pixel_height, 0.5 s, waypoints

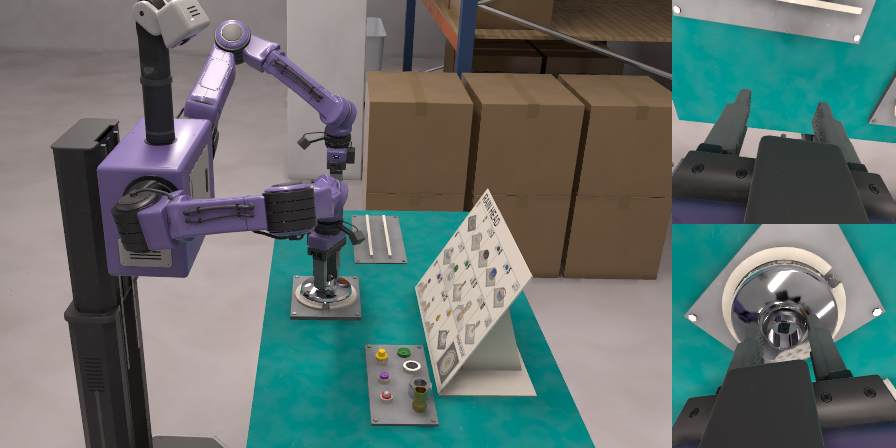R -4 880 1617, 0 100 0, 50 0 87, 47. L 16 781 1918, 0 100 0, -4 0 -100, 66. Base. Camera 937, 1 42 91, 100 -2 0

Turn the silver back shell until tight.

R326277058500495500460 L335189157500500500500 B500500500
